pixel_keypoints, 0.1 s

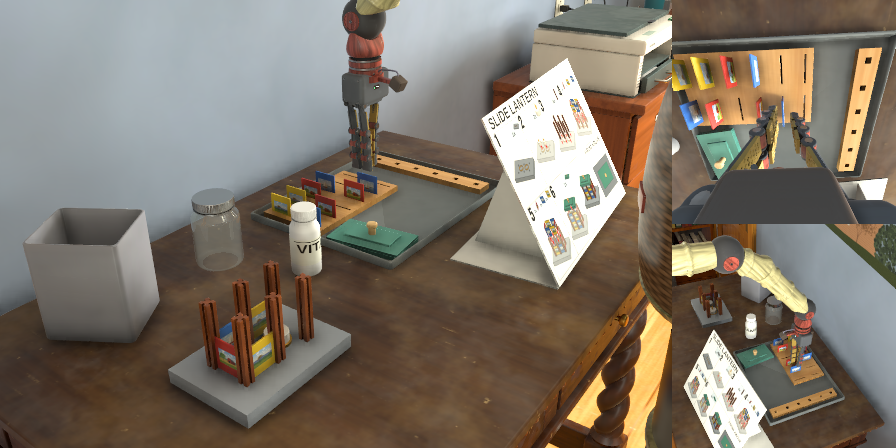R 63 -135 1454, 4 90 44, 63 -37 69, 20. Base. Camera 629, -3 -89 -45

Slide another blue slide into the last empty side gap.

R529316500524406500536397500 B500500500
